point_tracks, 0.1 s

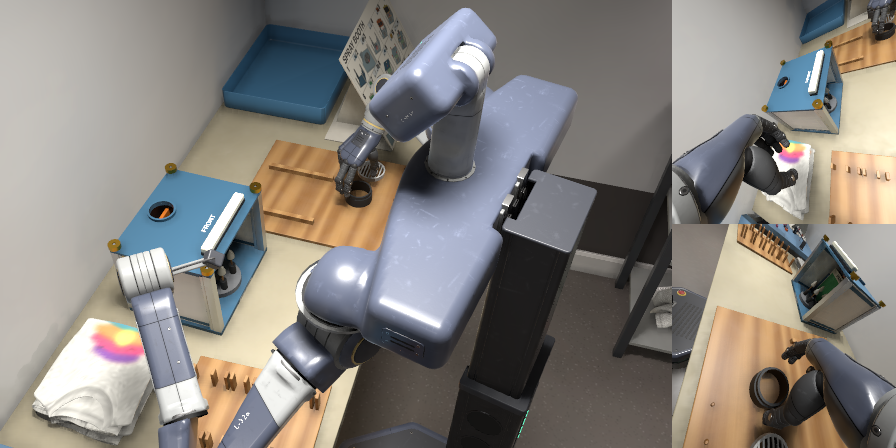R 57 -104 1749, 0 69 72, -73 49 -48, 84, tips 15 -2 124, 23 96 125, 7 96 125, -10 41 66, -21 39 60. L -294 135 1219, 0 69 72, 38 67 -64, 34, tips 15 -22 124, 21 -71 125, 4 -71 125, -12 -72 121, -27 -73 109. Base. Camera 2055, 0 -69 -72
0: (359.5, 142.7, 1.663)
1: (373.1, 170.9, 1.774)
2: (342.9, 190.6, 1.725)
3: (0.015, -0.002, 0.124)
4: (0.023, 0.096, 0.125)
5: (0.007, 0.096, 0.125)
6: (-0.010, 0.041, 0.066)
7: (-0.021, 0.039, 0.060)
10: (149.8, 255.7, 1.133)
11: (166.3, 313.9, 1.202)
12: (159.4, 290.6, 1.237)
13: (0.015, -0.022, 0.124)
14: (0.021, -0.071, 0.125)
15: (0.004, -0.071, 0.125)
16: (-0.012, -0.072, 0.121)
17: (-0.027, -0.073, 0.109)
base: (0.000, 0.000, 0.000)

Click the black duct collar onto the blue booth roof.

0: (359.1, 147.2, 1.673)
1: (372.6, 175.0, 1.784)
2: (342.6, 194.6, 1.735)
5: (0.007, 0.097, 0.125)
10: (149.9, 255.7, 1.133)
11: (166.4, 313.8, 1.202)
12: (159.5, 290.5, 1.237)
15: (0.004, -0.071, 0.126)
